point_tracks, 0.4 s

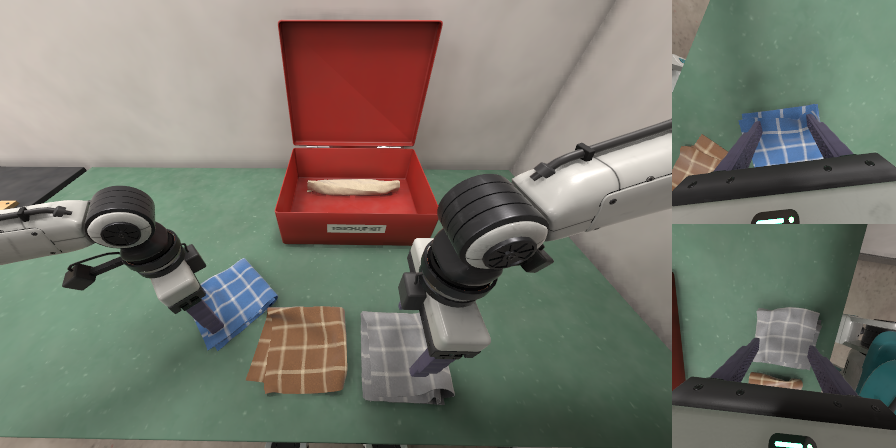R 124 178 380, 0 70 72, -2 72 -70, 90. L -263 172 477, 0 70 72, -67 -53 52, 83. Base. Head 0 46. Camera 1279, 0 -70 -72
0: (434.3, 298.7, 0.293)
1: (405.3, 301.0, 0.418)
2: (419.4, 373.0, 0.341)
10: (176.5, 275.9, 0.391)
11: (196.0, 290.5, 0.504)
12: (215.4, 327.0, 0.451)
base: (0.000, 0.000, 0.000)
head: (0.002, 0.799)

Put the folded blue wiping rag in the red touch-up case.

0: (434.0, 298.5, 0.293)
1: (405.1, 300.8, 0.418)
2: (419.2, 372.8, 0.341)
10: (173.5, 266.0, 0.380)
11: (195.0, 283.9, 0.492)
12: (211.7, 319.7, 0.439)
head: (0.003, 0.801)
